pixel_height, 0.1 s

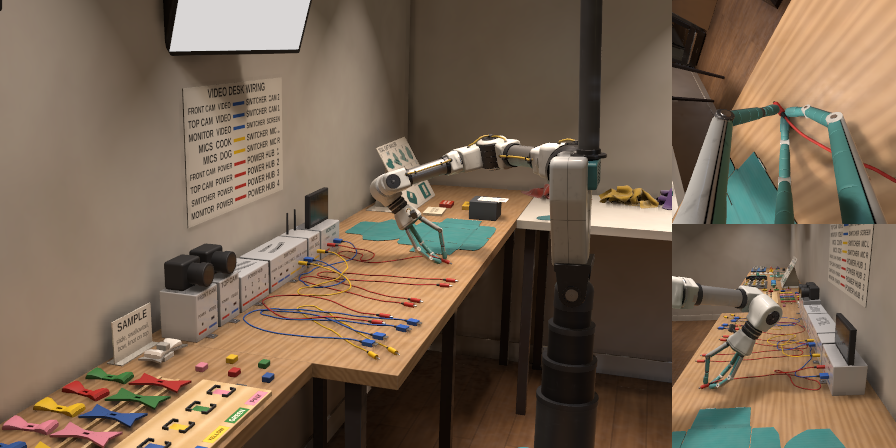R 335 700 2573, 62 77 -15, -75 64 18, 8, tips 0 -15 200, 6 5 200, -6 5 200. Base. Camera 717, 0 22 98, 100 0 0

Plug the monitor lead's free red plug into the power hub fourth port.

R438255027500496500492t500508498i497494499m503493497 B500500500
